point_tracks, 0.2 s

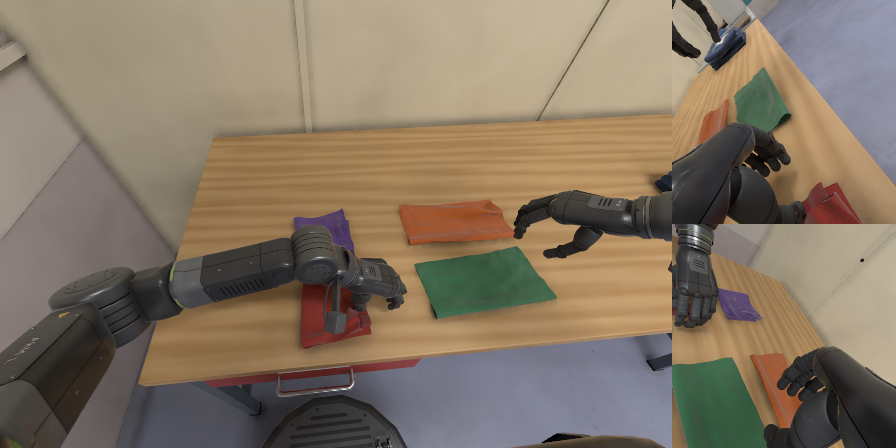R 360 32 515, -13 53 84, -71 -64 29, 41, tips 14 19 124, 21 75 125, 4 75 126, -13 76 122, -28 78 109. L 83 166 586, 6 63 77, -99 14 -3, 43, tips 15 -18 124, 21 -76 125, 4 -76 125, -13 -77 122, -27 -79 109. Base. Head -6 49. Camera 1389, 0 -64 -77
0: (594.6, 201.5, 0.414)
1: (550.8, 252.3, 0.506)
2: (519.8, 229.9, 0.524)
3: (0.014, 0.019, 0.124)
4: (0.021, 0.075, 0.125)
5: (0.004, 0.075, 0.126)
6: (-0.013, 0.076, 0.122)
7: (-0.028, 0.078, 0.109)
10: (378.9, 275.6, 0.493)
11: (360.4, 306.4, 0.585)
12: (390.9, 301.8, 0.587)
13: (0.015, -0.018, 0.124)
14: (0.021, -0.076, 0.125)
15: (0.004, -0.076, 0.125)
16: (-0.013, -0.077, 0.122)
17: (-0.027, -0.079, 0.109)
base: (0.000, 0.000, 0.000)
head: (-0.100, 0.849)

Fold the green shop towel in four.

0: (594.5, 201.5, 0.414)
1: (550.8, 252.3, 0.506)
2: (519.8, 230.0, 0.524)
3: (0.015, 0.019, 0.124)
4: (0.021, 0.074, 0.125)
6: (-0.013, 0.075, 0.122)
7: (-0.028, 0.077, 0.109)
10: (381.9, 275.3, 0.490)
11: (366.6, 306.2, 0.584)
12: (398.0, 300.5, 0.583)
13: (0.015, -0.017, 0.124)
14: (0.021, -0.077, 0.125)
15: (0.004, -0.077, 0.125)
16: (-0.013, -0.078, 0.122)
17: (-0.027, -0.080, 0.109)
